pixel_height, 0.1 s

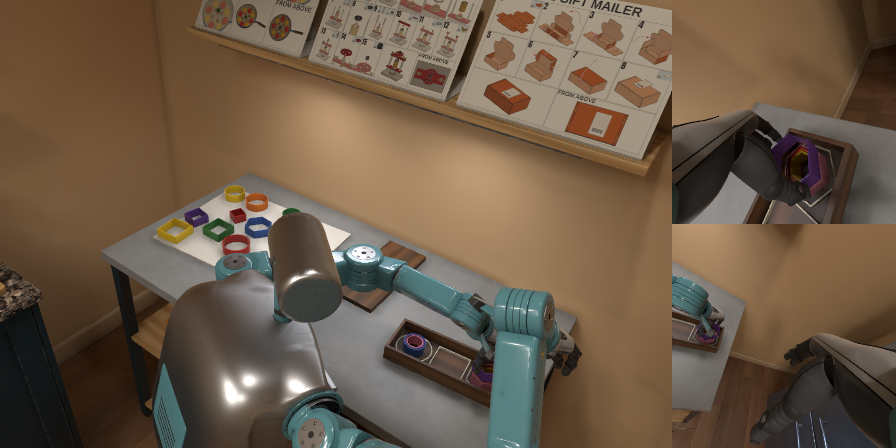R 377 720 637, 0 100 0, 89 0 45, 96, tips 15 -12 123, 21 106 124, 4 106 125. L 438 1032 946, -1 100 0, -88 -1 -48, 46, tips 16 -5 125, 15 -88 125, 7 -45 63. Base. Camera 1110, 3 56 83, 100 -6 0

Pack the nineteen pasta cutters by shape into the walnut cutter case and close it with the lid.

L489364075500500500485t500489500i501510500m500500500
